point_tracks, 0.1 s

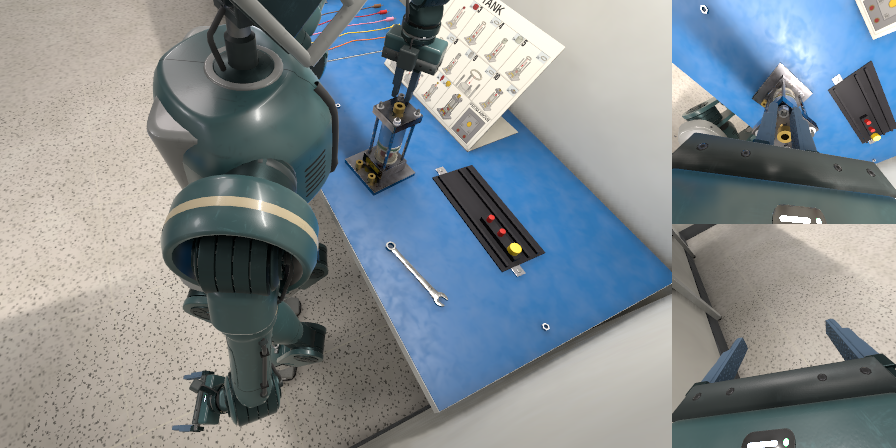R -406 475 955, -86 27 42, 1 -84 55, 110. L 142 -281 764, -8 55 83, 88 43 -20, 19. Base. Camera 1568, 9 -54 -84
0: (215.4, 397.9, 0.904)
1: (176.9, 428.8, 0.919)
2: (188.5, 374.8, 0.990)
10: (416.6, 36.2, 0.665)
11: (410.0, 94.9, 0.760)
12: (393.2, 88.4, 0.768)
base: (0.000, 0.000, 0.000)

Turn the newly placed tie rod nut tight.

0: (215.3, 397.8, 0.904)
1: (176.8, 428.7, 0.919)
2: (188.5, 374.6, 0.990)
10: (416.9, 36.6, 0.664)
11: (408.3, 93.0, 0.764)
12: (394.9, 90.4, 0.765)
